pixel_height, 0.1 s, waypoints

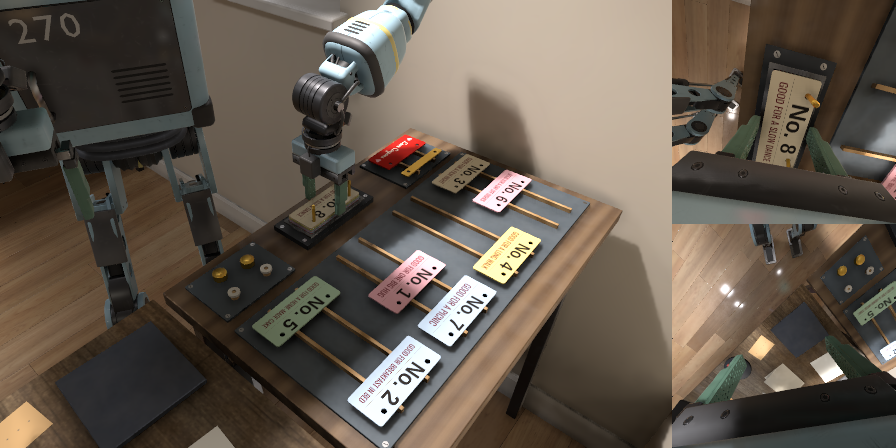R -358 372 461, 0 100 0, 95 0 32, 110. L -30 595 779, 1 100 0, 76 0 -66, 65. Base. Camera 627, -1 64 77, 100 2 0

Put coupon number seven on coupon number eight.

L324193045499500500500 B500500500
